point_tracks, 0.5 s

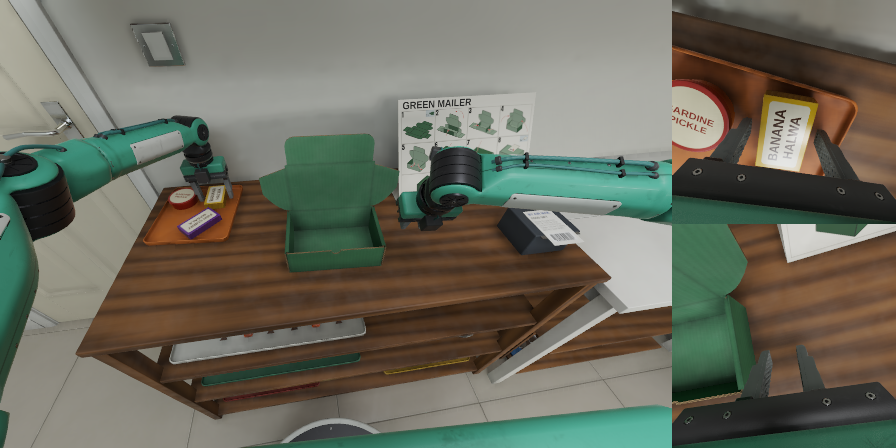R 177 -2 594, -3 34 94, 100 -4 4, 31. L -374 -89 804, 0 71 71, 98 -13 12, 77. Base. Head -5 45. Camera 527, 0 -71 -71
0: (431.5, 200.4, 0.481)
1: (400.8, 222.7, 0.593)
2: (422.4, 221.8, 0.595)
10: (200.9, 160.5, 0.719)
11: (231.2, 192.6, 0.810)
12: (198.9, 196.0, 0.798)
base: (0.000, 0.000, 0.000)
head: (-0.081, 0.781)

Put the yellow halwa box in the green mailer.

0: (431.6, 200.4, 0.481)
1: (400.9, 222.7, 0.593)
2: (422.5, 221.8, 0.595)
10: (201.1, 160.8, 0.720)
11: (227.0, 193.2, 0.809)
12: (203.5, 195.8, 0.801)
